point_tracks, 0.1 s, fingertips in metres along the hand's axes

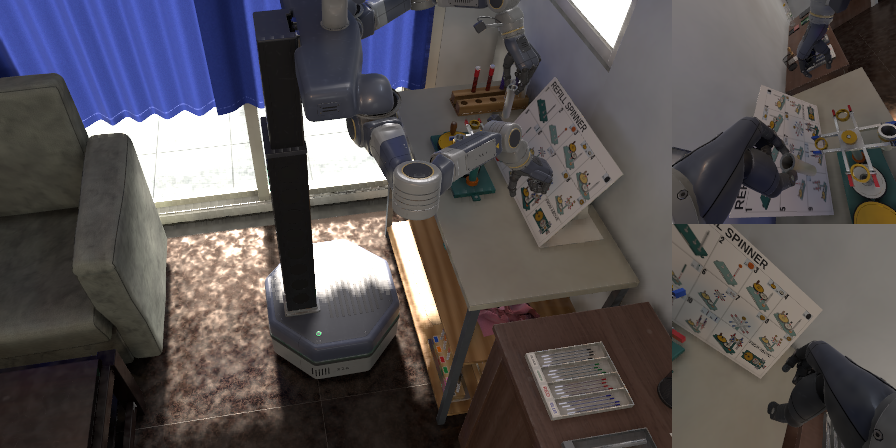R 481 -85 1456, 2 66 75, 99 -14 10, 33, tips 15 14 124, 15 79 125, 7 44 74, -10 40 66, -22 40 60. L 491 -378 1591, 2 66 75, -54 -62 56, 14, tips 15 -25 124, 16 -63 125, 6 -45 63, -10 -42 56, -22 -42 50. Base. Camera 2069, -2 -66 -75
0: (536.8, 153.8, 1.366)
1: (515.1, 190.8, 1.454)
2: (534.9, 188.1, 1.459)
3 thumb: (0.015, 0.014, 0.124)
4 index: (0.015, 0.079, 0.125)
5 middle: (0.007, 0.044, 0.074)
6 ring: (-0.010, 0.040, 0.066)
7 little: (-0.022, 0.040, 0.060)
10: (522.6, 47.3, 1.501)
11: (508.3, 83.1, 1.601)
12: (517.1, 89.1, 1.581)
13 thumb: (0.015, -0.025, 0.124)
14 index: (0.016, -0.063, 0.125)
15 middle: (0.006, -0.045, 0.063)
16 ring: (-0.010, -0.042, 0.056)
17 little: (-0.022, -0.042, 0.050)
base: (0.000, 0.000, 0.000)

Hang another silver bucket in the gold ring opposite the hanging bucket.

0: (536.7, 154.0, 1.367)
1: (515.0, 190.9, 1.454)
2: (534.8, 188.2, 1.459)
6 ring: (-0.010, 0.040, 0.065)
10: (524.6, 52.0, 1.462)
11: (511.6, 89.5, 1.558)
12: (516.8, 93.2, 1.546)
13 thumb: (0.017, -0.045, 0.118)
14 index: (0.018, -0.045, 0.118)
16 ring: (-0.010, -0.042, 0.057)
17 little: (-0.021, -0.042, 0.051)
